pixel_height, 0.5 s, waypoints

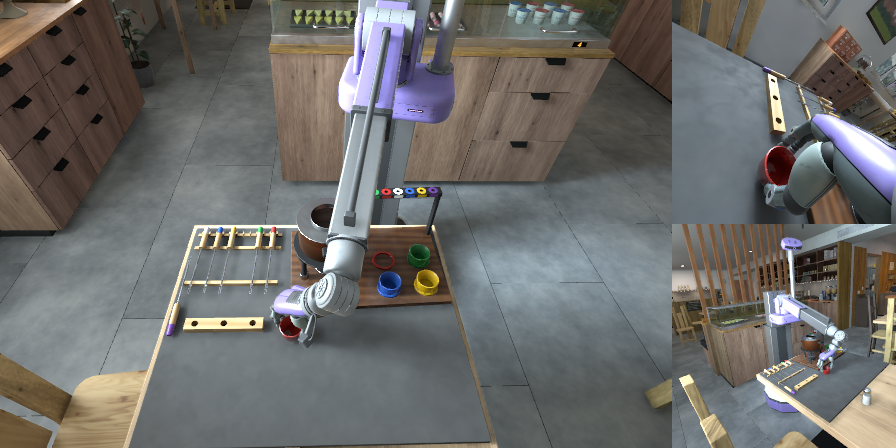R -85 792 430, 0 100 0, -86 0 51, 45, tips 15 15 122, 24 75 123, 7 75 123, -8 30 73, -17 31 64. Base. Camera 841, 2 72 69, 100 -3 0

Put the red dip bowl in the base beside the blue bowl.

R328314088500498500485t501520496i499489499m500489497r500498493l500500493 B500500500
